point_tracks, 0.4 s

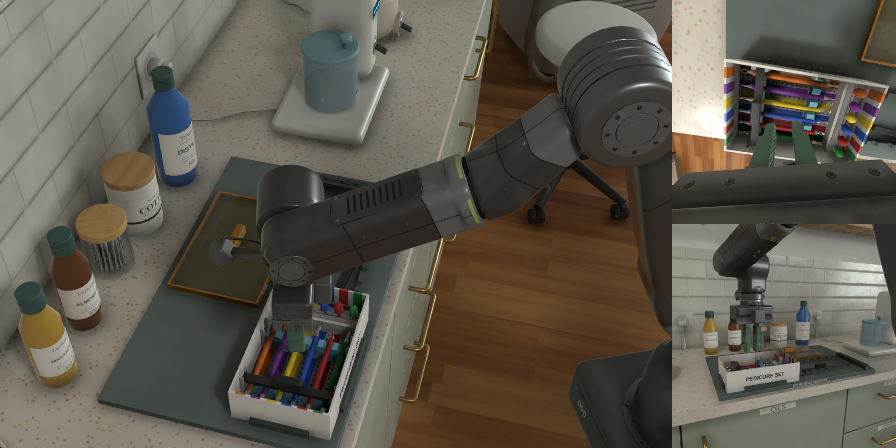R -50 142 1138, 0 72 69, 2 -69 72, 19. Base. Camera 1007, 0 -71 -70
0: (293.0, 269.6, 1.055)
1: (295.5, 345.3, 1.124)
2: (297.1, 321.8, 1.152)
base: (0.000, 0.000, 0.000)

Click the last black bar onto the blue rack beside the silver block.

0: (317.8, 223.7, 1.115)
1: (326.7, 298.0, 1.184)
2: (312.1, 276.6, 1.212)
